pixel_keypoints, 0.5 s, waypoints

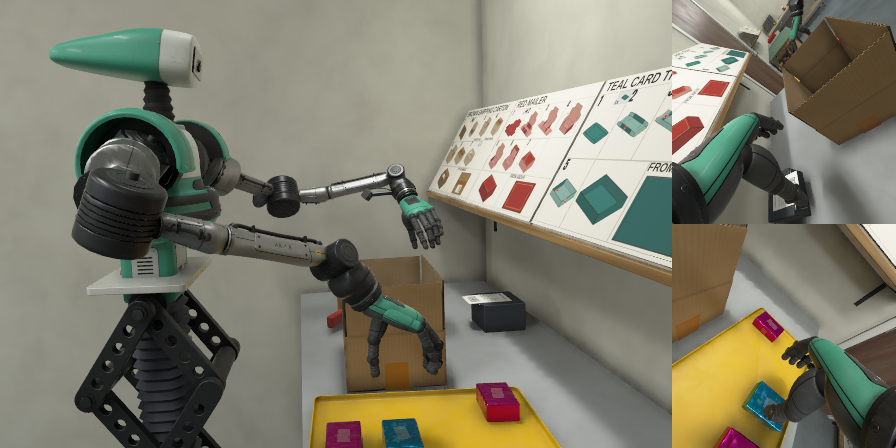R 111 237 935, 7 99 15, 99 -9 14, 75, tips 15 1 124, 21 92 126, 4 92 125, -13 92 121, -27 94 108. L 225 55 1480, 27 96 -1, -14 5 99, 96, tips 15 12 123, 21 -106 124, 4 -107 125, -13 -107 122, -28 -104 102. Base. Camera 503, -6 -99 -14

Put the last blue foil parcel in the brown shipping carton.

R559666486531773493592768477t500499500i500500500m500500500r500500500l500500500 L571464500t500499500i500500500m500500500l500499500 B500500500
